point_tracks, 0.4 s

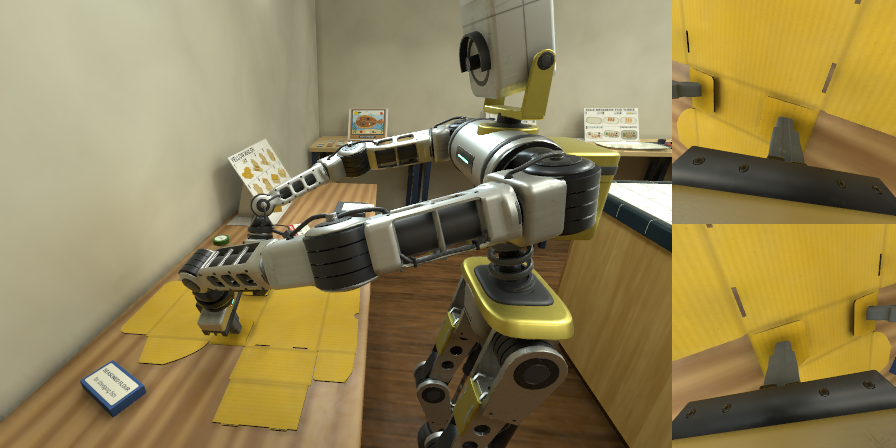R -203 159 881, -3 100 2, -11 2 -99, 0. L -221 227 726, 5 70 71, -9 72 -69, 0. Base. Camera 517, -1 -92 -40
0: (259.9, 237.8, 0.878)
1: (259.9, 282.0, 0.891)
2: (257.4, 283.5, 0.871)
10: (217.5, 296.9, 0.641)
11: (232.9, 330.6, 0.719)
12: (235.6, 322.1, 0.733)
base: (0.000, 0.000, 0.000)

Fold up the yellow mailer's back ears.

0: (258.0, 222.1, 0.862)
1: (259.7, 266.1, 0.886)
2: (257.1, 268.0, 0.866)
10: (213.0, 277.9, 0.621)
11: (227.4, 319.3, 0.691)
12: (230.6, 311.2, 0.706)
